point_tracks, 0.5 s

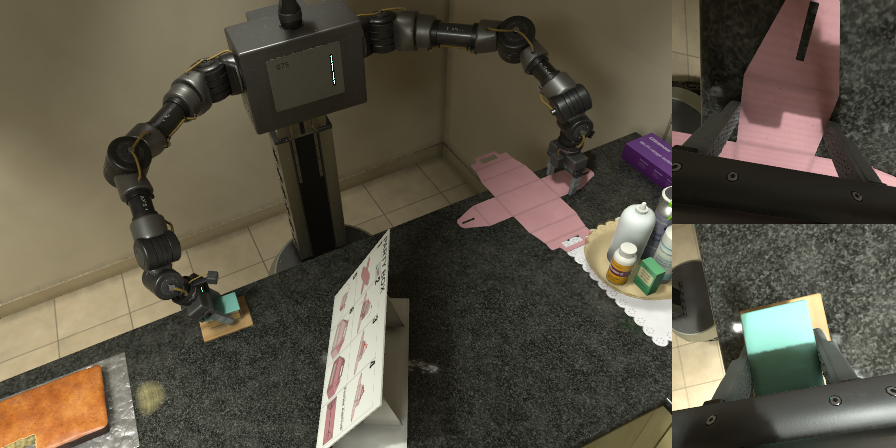R -283 220 1472, 55 43 71, 35 66 -67, 57. L 664 -127 1700, 11 69 72, 39 64 -66, 89. Camera 1217, -10 -69 -72
0: (189.7, 292.8, 1.386)
1: (220.9, 297.8, 1.498)
2: (227.6, 320.6, 1.446)
10: (567.7, 148.3, 1.613)
11: (572.5, 191.0, 1.664)
12: (548.5, 169.3, 1.736)

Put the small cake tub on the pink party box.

0: (197.8, 271.3, 1.354)
1: (229.4, 279.2, 1.462)
2: (235.8, 299.5, 1.416)
10: (546.6, 157.2, 1.596)
11: (551.0, 199.6, 1.649)
12: (529.5, 178.2, 1.717)
